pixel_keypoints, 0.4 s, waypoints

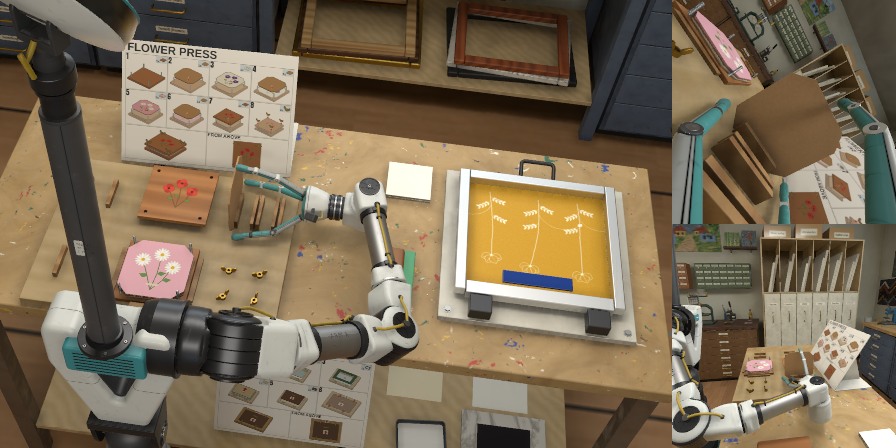R -217 -65 2092, -99 -12 3, 13 -98 14, 175, tips 0 -96 200, 83 48 200, -83 48 200. Base. Camera 1695, 6 -62 -78

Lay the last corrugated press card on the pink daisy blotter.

R452467501t500501500i499500500m500500500 B500500500
